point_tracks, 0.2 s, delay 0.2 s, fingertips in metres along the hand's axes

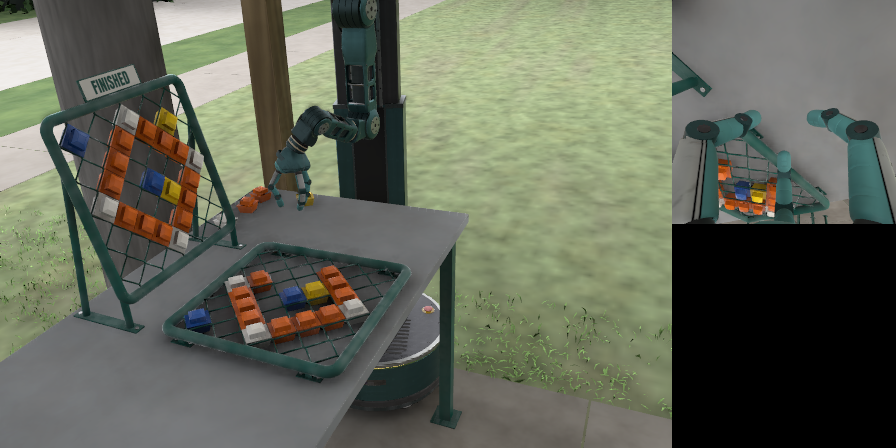R -118 -63 1769, 3 95 30, 100 0 -9, 62, tips 0 -39 152, 34 20 152, -34 20 153. Base. Camera 803, -7 -90 -43
0: (291.6, 160.0, 1.733)
1: (279.6, 201.2, 1.772)
2: (307.9, 201.0, 1.765)
3 thumb: (0.000, -0.039, 0.152)
4 index: (0.034, 0.020, 0.152)
5 middle: (-0.034, 0.020, 0.153)
base: (0.000, 0.000, 0.000)

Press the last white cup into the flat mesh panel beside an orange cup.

0: (260.2, 161.1, 1.765)
1: (249.7, 200.7, 1.812)
2: (277.1, 200.9, 1.802)
4 index: (0.033, 0.020, 0.152)
5 middle: (-0.034, 0.019, 0.153)
